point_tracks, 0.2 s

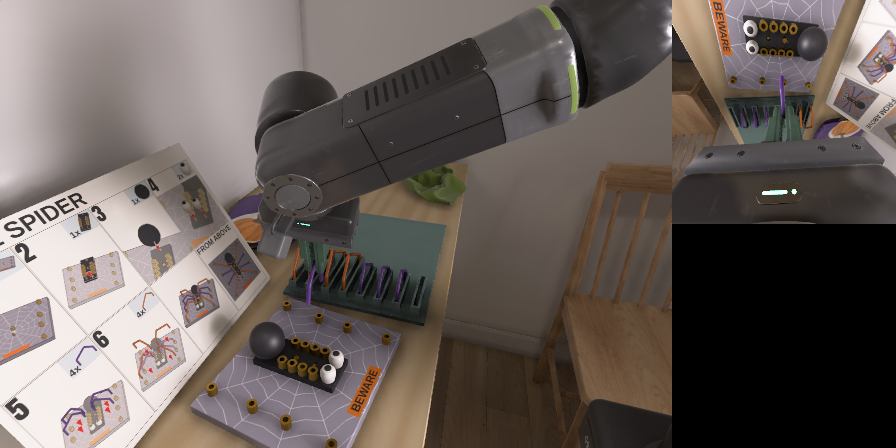R -28 52 530, 3 66 75, -97 -16 17, 5. Base. Camera 459, -2 -88 -48
0: (307.8, 199.7, 0.439)
1: (323.4, 262.4, 0.528)
2: (306.1, 259.3, 0.532)
base: (0.000, 0.000, 0.000)

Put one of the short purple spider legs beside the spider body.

0: (289.5, 230.2, 0.447)
1: (313.0, 283.2, 0.538)
2: (299.4, 281.5, 0.542)
